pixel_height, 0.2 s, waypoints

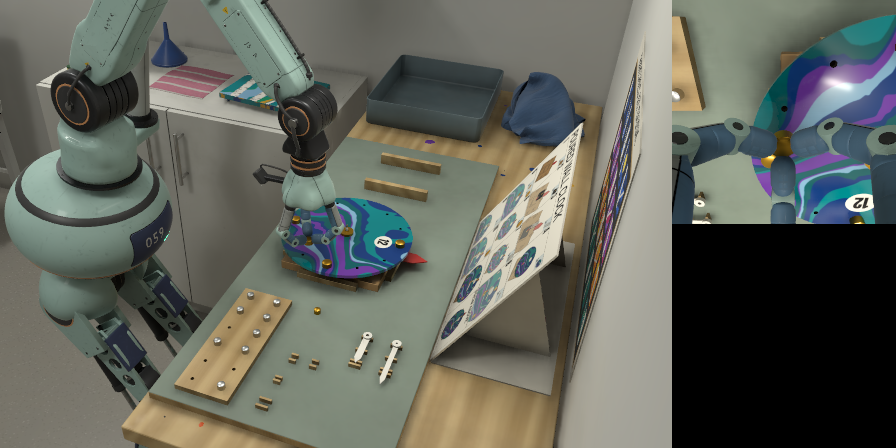R -36 745 998, 0 100 -1, 78 1 63, 12, tips 0 -15 131, 12 7 132, -12 6 131. Base. Camera 836, 1 58 82, 100 -2 0

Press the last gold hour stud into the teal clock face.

R324226091501500500488t500502499i496497498m503498498
